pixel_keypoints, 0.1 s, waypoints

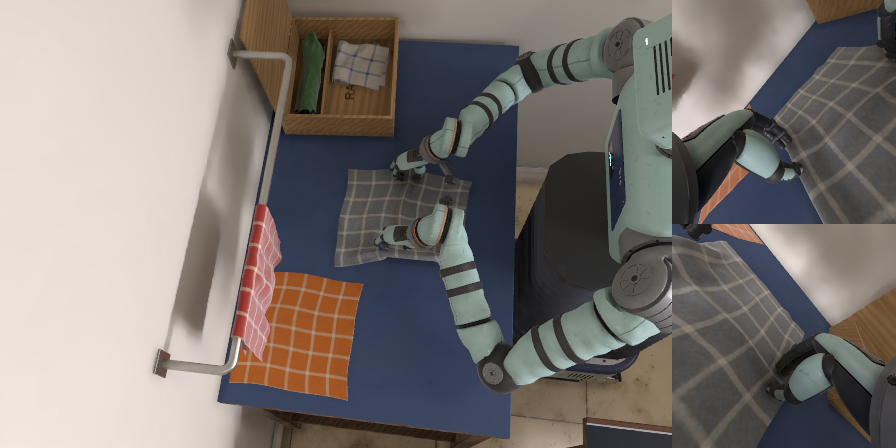R 174 -113 1498, 9 38 92, -99 -7 13, 19, tips 13 24 104, 17 56 105, 4 55 105. L 136 48 1397, 9 38 92, 98 11 -14, 29, tips 12 -18 105, 18 -60 105, 4 -60 105. Base. Camera 1364, -9 -38 -92

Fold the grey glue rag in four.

R571392502581430502562429502t500501500i500501500m500501500 L559497514571529513547525513t501501499i500500500m500500500 B499500500
